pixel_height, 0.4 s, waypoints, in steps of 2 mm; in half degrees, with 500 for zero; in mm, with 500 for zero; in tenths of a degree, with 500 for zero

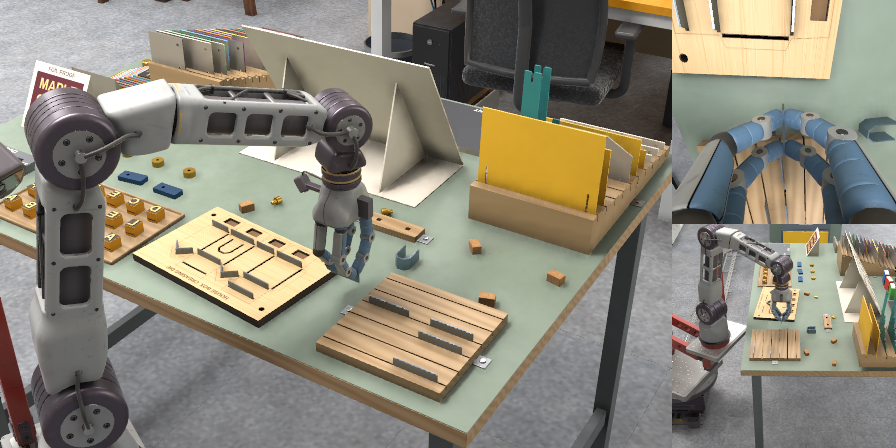R -9 852 1259, 1 100 0, 60 -1 80, 0, tips 18 -7 146, 18 6 147, -18 6 146, -18 -7 146. Base. Camera 1758, -1 53 85, 100 3 0

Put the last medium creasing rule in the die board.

R245248454500505502501t500508497i500487494m500487494r500511494 B500500500
